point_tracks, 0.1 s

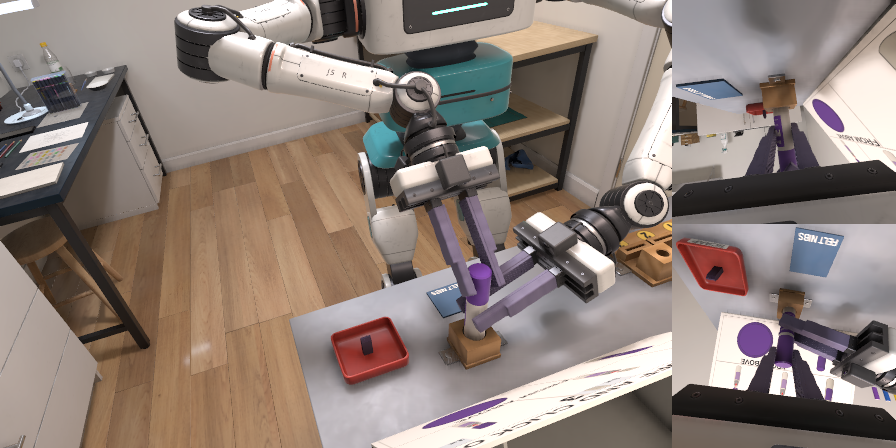R 185 74 532, 30 94 -16, 95 -28 15, 29. L 190 120 570, -83 56 1, 34 52 -79, 27. Base. Camera 540, -14 -80 -59
0: (447.5, 193.4, 0.551)
1: (462.4, 286.6, 0.529)
2: (496.6, 275.2, 0.536)
10: (547.0, 261.9, 0.569)
11: (484.2, 322.6, 0.552)
12: (463.8, 299.4, 0.589)
base: (0.000, 0.000, 0.000)

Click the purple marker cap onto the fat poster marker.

0: (447.5, 193.5, 0.551)
1: (451.5, 290.2, 0.526)
2: (506.4, 272.2, 0.538)
10: (546.9, 262.3, 0.570)
11: (492.3, 332.3, 0.539)
12: (456.9, 291.9, 0.602)
